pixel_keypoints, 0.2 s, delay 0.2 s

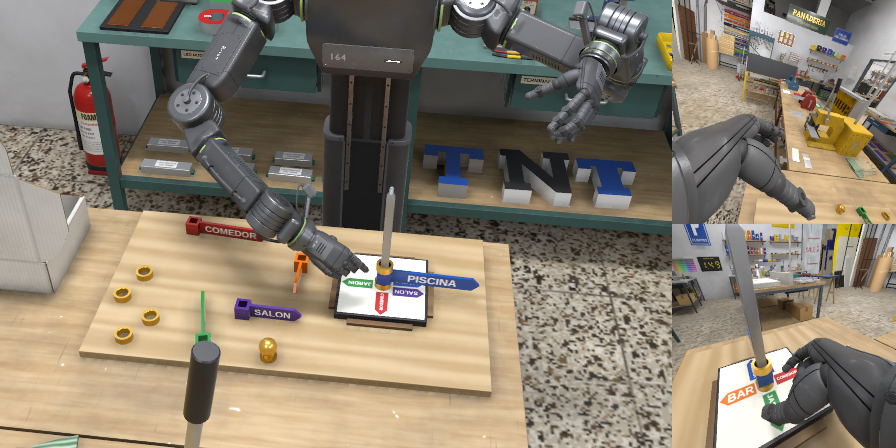R 35 72 1562, 49 30 82, 65 50 -57, 33, tips 13 8 105, 12 70 106, 6 37 60, -8 34 52, -18 33 48. L 326 -177 1260, -84 50 22, -18 -63 75, 81, tips 13 10 103, 18 -89 104, 3 -89 105, -11 -90 102, -24 -88 86. Base. Camera 1154, 3 -77 -64

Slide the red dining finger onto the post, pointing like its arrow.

R446496509452519512477534518t499499500i500500500m500500501r500500503l500500502 L773270500693307500716357500 B500500500
